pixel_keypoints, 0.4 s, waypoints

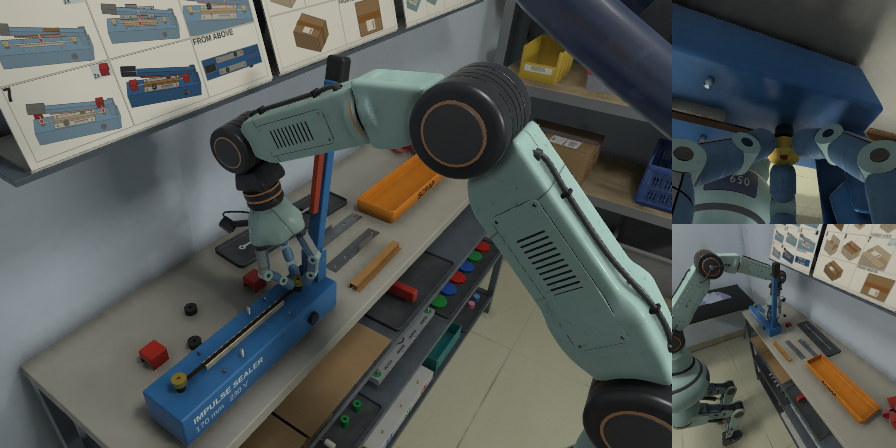R -69 91 855, 26 84 47, 71 -50 50, 15, tips 0 -15 145, 12 7 145, -16 8 146. Base. Camera 1489, 1 -82 -57

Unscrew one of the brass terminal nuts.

R436504470458585500460571497t500512494i485491491m521490488 B500500500
